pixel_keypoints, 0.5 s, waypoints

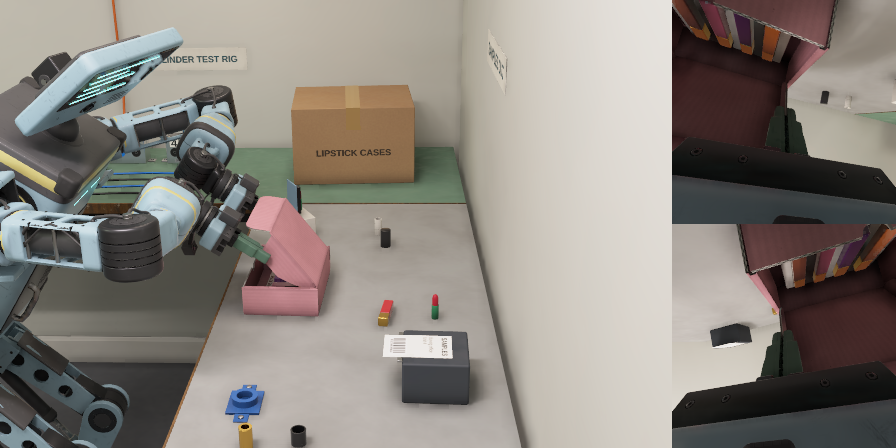R -141 61 1770, 85 52 11, 12 -39 91, 2. L -121 -12 1943, 84 50 18, 0 -34 94, 2. Base. Camera 818, -2 -93 -36

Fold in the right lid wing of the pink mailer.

R361546516417577505421562514 L382494513436512505436515508 B500500500
